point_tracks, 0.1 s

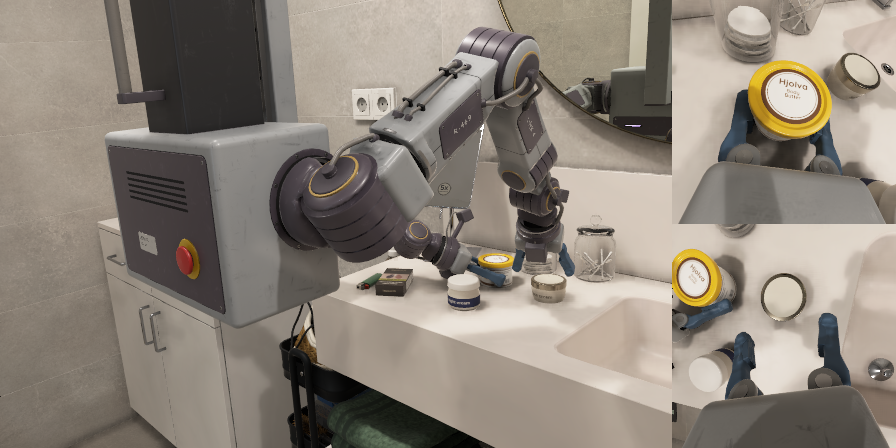R 364 74 1046, 30 69 66, 88 5 -46, 72. L 314 97 1190, 92 38 9, -1 25 -97, 62. Base. Camera 437, -7 -97 -25
0: (536.3, 217.6, 0.967)
1: (515.1, 262.7, 1.067)
2: (569.8, 267.2, 1.024)
10: (437.6, 249.3, 1.179)
11: (497.2, 278.6, 1.150)
12: (487.0, 265.1, 1.230)
base: (0.000, 0.000, 0.000)

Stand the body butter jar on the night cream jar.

0: (537.1, 217.9, 0.966)
1: (516.3, 262.8, 1.067)
2: (571.0, 267.2, 1.024)
10: (437.6, 249.8, 1.180)
11: (496.8, 278.6, 1.153)
12: (487.3, 266.0, 1.227)
